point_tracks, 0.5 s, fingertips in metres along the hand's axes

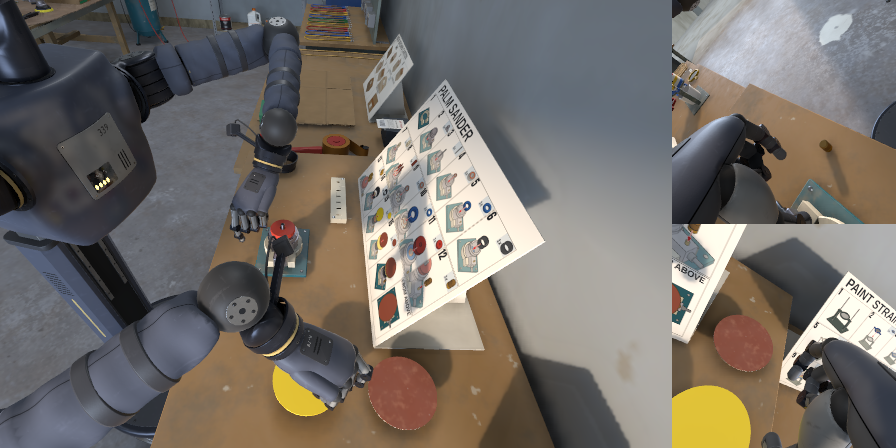R -14 223 490, -6 71 70, 98 19 -10, 38, tips 15 11 114, 15 84 115, 6 43 74, -10 40 66, -21 39 59. L -185 6 736, -6 71 70, 43 -61 66, 39, tips 15 -9 124, 16 -82 125, 7 -44 74, -10 -40 66, -21 -39 59. Base. Camera 656, 6 -71 -70
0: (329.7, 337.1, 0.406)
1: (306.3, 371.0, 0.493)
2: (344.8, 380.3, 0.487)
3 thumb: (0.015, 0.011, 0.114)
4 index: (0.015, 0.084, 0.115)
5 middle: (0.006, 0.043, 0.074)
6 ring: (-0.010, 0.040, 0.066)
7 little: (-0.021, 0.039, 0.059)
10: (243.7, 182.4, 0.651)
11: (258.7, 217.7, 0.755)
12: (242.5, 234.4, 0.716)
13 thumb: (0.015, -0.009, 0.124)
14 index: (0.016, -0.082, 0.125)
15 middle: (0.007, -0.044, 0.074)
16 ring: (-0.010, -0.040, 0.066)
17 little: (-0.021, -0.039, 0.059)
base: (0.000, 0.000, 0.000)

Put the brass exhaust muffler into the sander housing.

0: (329.8, 337.4, 0.406)
1: (306.3, 371.2, 0.493)
2: (345.0, 380.5, 0.487)
4 index: (0.015, 0.083, 0.115)
5 middle: (0.006, 0.044, 0.073)
10: (211.5, 220.3, 0.659)
11: (228.9, 254.8, 0.754)
12: (214.5, 264.0, 0.733)
13 thumb: (0.015, -0.022, 0.124)
14 index: (0.015, -0.067, 0.125)
